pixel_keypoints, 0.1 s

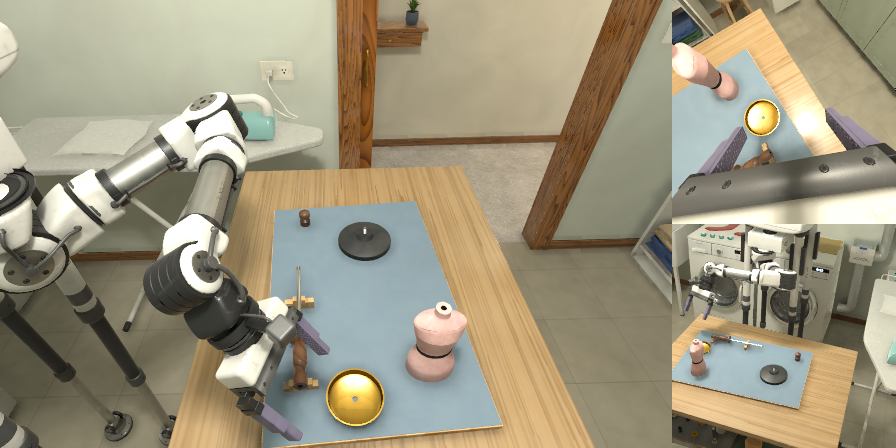R -40 218 530, 57 71 42, -27 64 -72, 110. Base. Camera 680, -2 -76 -65

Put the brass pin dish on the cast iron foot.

R411662498 B531507500
